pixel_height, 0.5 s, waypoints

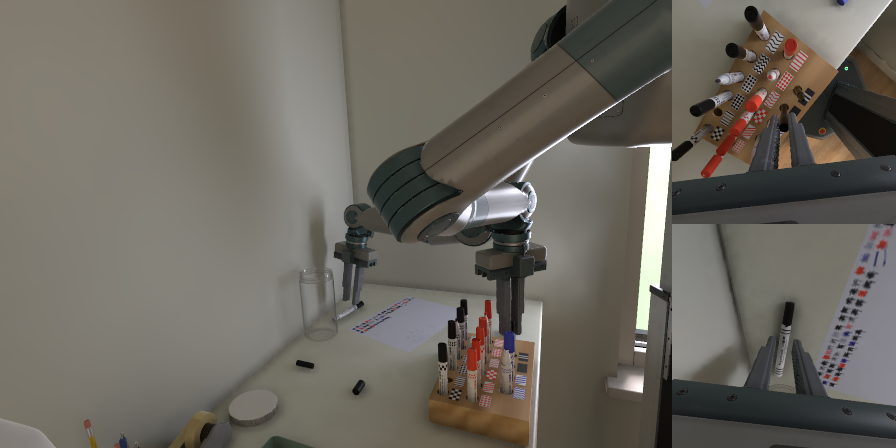R 8 483 1174, -16 99 0, 75 12 -65, 25. L 318 399 755, 0 100 -1, 96 0 29, 14. Base. Camera 530, -2 21 98, 100 8 0

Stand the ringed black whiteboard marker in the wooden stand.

R349307017501501500500 L509328130500500500494 B500500500
